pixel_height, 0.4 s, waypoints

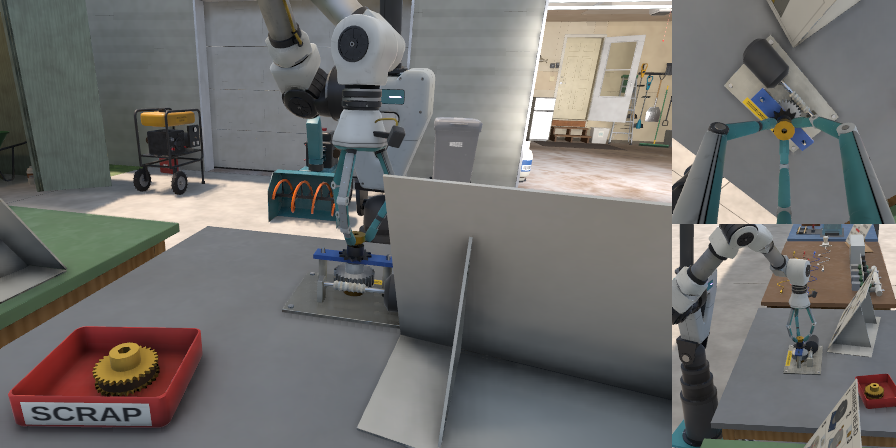R 40 229 648, 1 100 0, -100 1 -8, 27, tips 0 -19 199, 17 10 199, -17 10 199. Base. Camera 340, 1 31 95, 100 -3 0

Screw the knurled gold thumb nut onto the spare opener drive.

R355234111500476501499t500499500i501500500m500501500
